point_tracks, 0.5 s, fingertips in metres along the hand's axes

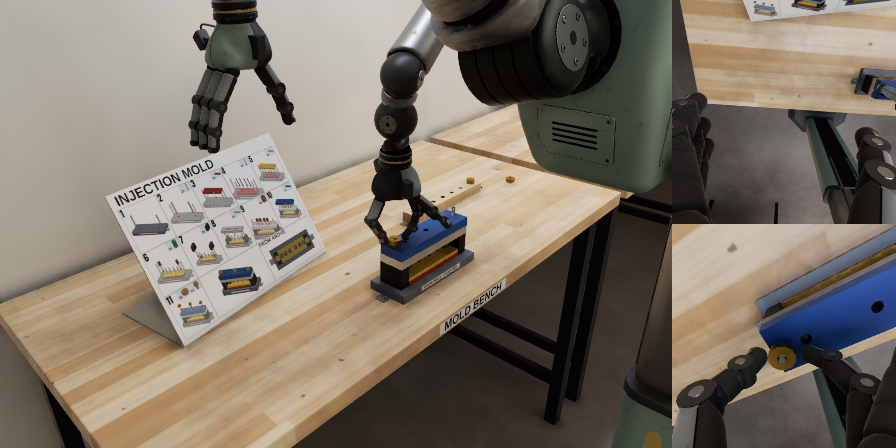R 116 21 1121, 4 89 46, 93 -20 31, 29, tips 0 -25 145, 23 101 131, 0 23 146, -23 103 129. L -129 -143 838, 4 89 45, 72 -33 60, 126, tips 0 76 145, 23 -74 147, 0 -74 147, -23 -74 147. Base. Camera 655, -4 -89 -45
0: (394.5, 176.9, 1.066)
1: (382.8, 236.2, 1.114)
2: (405.5, 231.0, 1.129)
3 thumb: (0.000, -0.025, 0.145)
4 index: (0.023, 0.101, 0.131)
5 middle: (0.000, 0.023, 0.146)
6 ring: (-0.023, 0.103, 0.129)
10: (237.4, 40.0, 0.784)
11: (285.7, 114.1, 0.882)
12: (203.8, 137.2, 0.794)
13 thumb: (0.000, 0.076, 0.145)
14 index: (0.023, -0.074, 0.147)
15 middle: (0.000, -0.074, 0.147)
16 ring: (-0.023, -0.074, 0.147)
base: (0.000, 0.000, 0.000)

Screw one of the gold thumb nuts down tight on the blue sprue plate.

0: (394.4, 177.2, 1.064)
1: (393.5, 240.2, 1.097)
2: (393.5, 228.3, 1.140)
3 thumb: (0.000, -0.024, 0.145)
4 index: (0.023, 0.102, 0.129)
10: (237.6, 40.2, 0.784)
11: (285.8, 114.3, 0.882)
12: (203.9, 137.4, 0.794)
